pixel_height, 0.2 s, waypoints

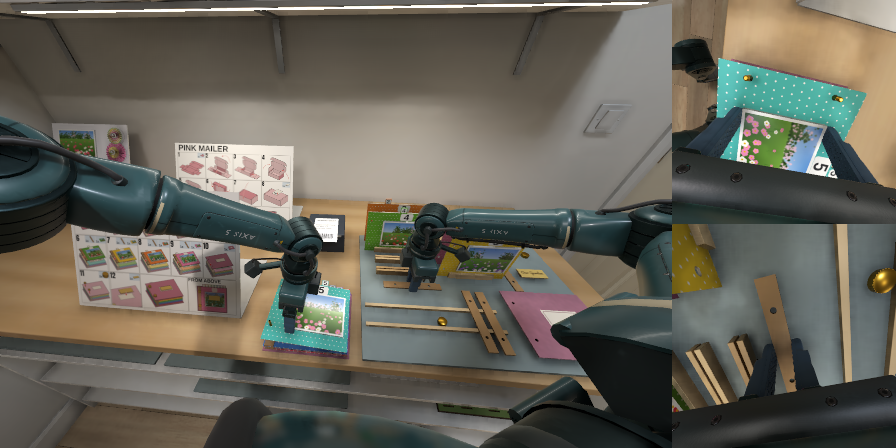R 204 490 382, 0 100 0, -6 0 -100, 19. L -92 458 293, -16 99 2, 10 -1 100, 94. Base. Camera 512, 0 61 80, 100 0 0

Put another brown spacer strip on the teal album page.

R411282021500500500482 L295306048500500500490 B500500500
